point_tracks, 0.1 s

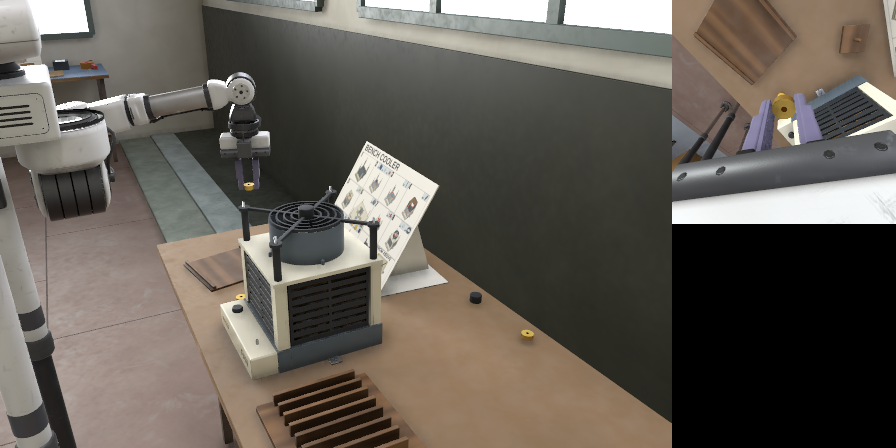R -207 -96 1401, 2 91 40, 100 -5 5, 25. Base. Camera 725, -2 -92 -40
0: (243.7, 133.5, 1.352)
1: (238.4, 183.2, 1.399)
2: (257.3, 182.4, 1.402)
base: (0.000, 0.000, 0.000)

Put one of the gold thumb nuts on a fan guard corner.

0: (244.1, 127.2, 1.298)
1: (241.1, 179.8, 1.341)
2: (255.9, 177.9, 1.351)
